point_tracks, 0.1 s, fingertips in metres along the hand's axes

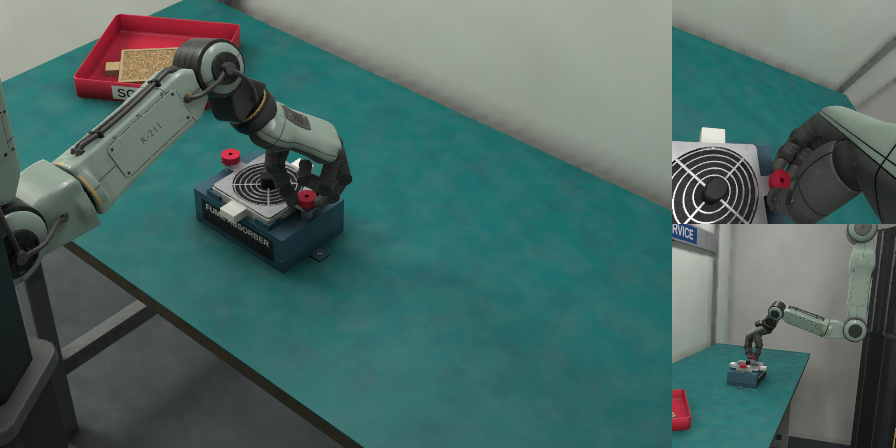R -43 -42 1463, -1 77 63, 98 -11 16, 18, tips 20 38 148, 30 75 149, 8 75 150, -13 52 67. Base. Camera 992, 1 -78 -63
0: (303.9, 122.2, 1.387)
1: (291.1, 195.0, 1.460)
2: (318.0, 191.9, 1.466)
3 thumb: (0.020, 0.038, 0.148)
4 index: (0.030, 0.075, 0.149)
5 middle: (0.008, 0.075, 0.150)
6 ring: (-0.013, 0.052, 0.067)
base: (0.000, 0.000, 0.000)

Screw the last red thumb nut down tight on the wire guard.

0: (304.0, 120.9, 1.388)
1: (296.4, 192.0, 1.464)
2: (312.8, 193.1, 1.462)
3 thumb: (0.022, 0.059, 0.141)
4 index: (0.029, 0.064, 0.146)
5 middle: (0.007, 0.063, 0.145)
